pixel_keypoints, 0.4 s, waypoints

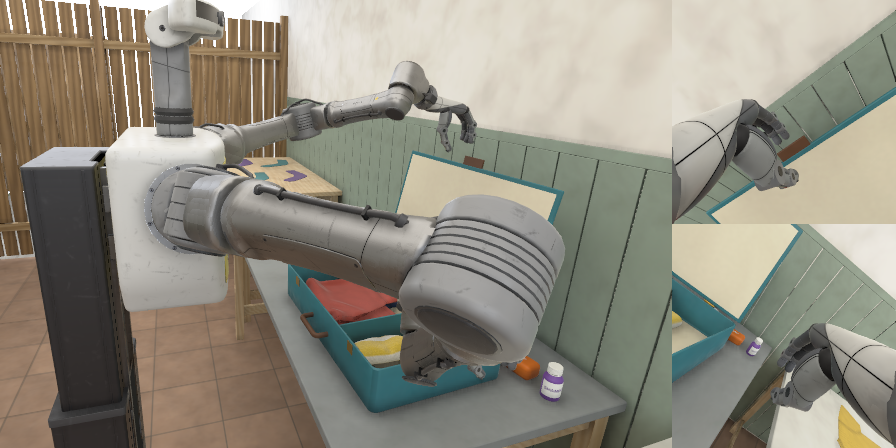R 283 256 800, 28 85 44, 85 -43 29, 34, tips 14 26 134, 25 76 135, 7 76 135, -11 76 132. L 337 -224 1195, 28 86 42, -88 41 -24, 50, tips 13 -18 134, 25 -84 136, 6 -84 135, -11 -84 132. Base. Camera 685, 5 -95 -30

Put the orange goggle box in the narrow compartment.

R643632500640719499663694501t500500500i500500500m500501500 L632316523626387520648372522t500500500i500501500m500500500r500500500
